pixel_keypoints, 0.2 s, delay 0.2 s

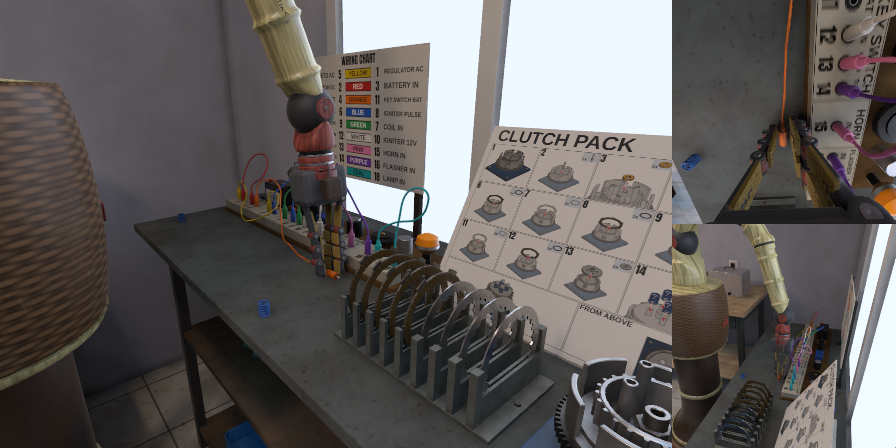R -16 74 764, 10 97 24, 79 -22 57, 20. Camera 330, -3 -95 -31

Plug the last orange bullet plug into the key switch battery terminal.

R483466500486562507494557492
